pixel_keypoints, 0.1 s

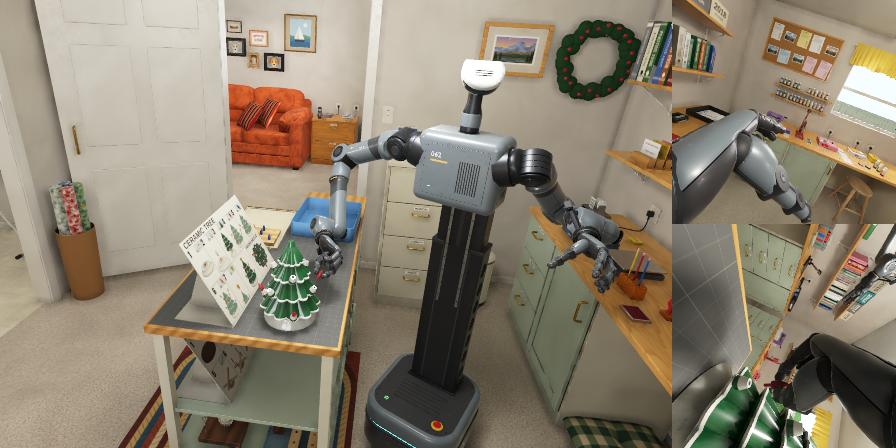R -48 157 1394, -46 58 -67, 88 23 -41, 1, tips 17 34 123, 24 57 124, 6 45 65, -13 42 58. L 579 114 1038, -77 58 -27, -44 -18 88, 96, tips 17 13 122, 29 -106 123, 6 -107 125, -18 -107 121. Base. Camera 836, 5 -91 -41

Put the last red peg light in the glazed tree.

R501537500483570498485572501t501506498i499495498m500500500r500499501 L765525500 B500500500
